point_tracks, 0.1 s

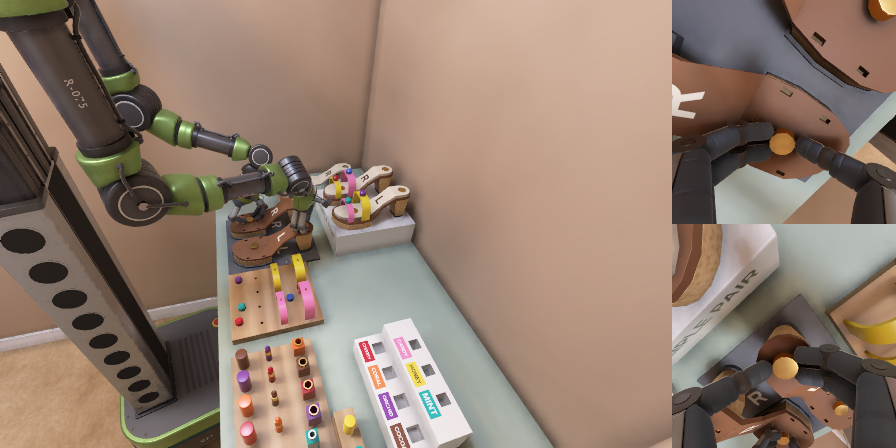R -97 8 985, -5 77 64, -29 60 -75, 21, tips 0 -20 128, 12 18 130, -12 19 130. L -292 -8 1075, -5 76 64, -71 43 -56, 21, tips 0 19 128, 12 -18 130, -12 -19 130. Base. Camera 1539, 5 -76 -64
0: (303.1, 193.6, 0.909)
1: (306.1, 221.6, 1.000)
2: (301.3, 229.5, 0.970)
3: (0.000, -0.020, 0.128)
4: (0.012, 0.018, 0.130)
5: (-0.012, 0.019, 0.130)
10: (244.3, 191.6, 0.997)
11: (243.9, 223.3, 1.063)
12: (254.2, 218.2, 1.086)
13: (0.000, 0.019, 0.128)
14: (0.012, -0.018, 0.130)
15: (-0.012, -0.019, 0.130)
base: (0.000, 0.000, 0.000)

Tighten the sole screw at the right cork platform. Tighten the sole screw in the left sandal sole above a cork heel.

0: (302.5, 193.2, 0.909)
1: (301.9, 220.8, 1.001)
2: (304.8, 229.5, 0.970)
4: (0.012, 0.019, 0.130)
5: (-0.012, 0.020, 0.130)
10: (244.5, 191.7, 0.997)
11: (246.6, 224.9, 1.058)
12: (251.8, 217.0, 1.090)
13: (0.000, 0.021, 0.128)
14: (0.012, -0.020, 0.130)
15: (-0.012, -0.020, 0.129)
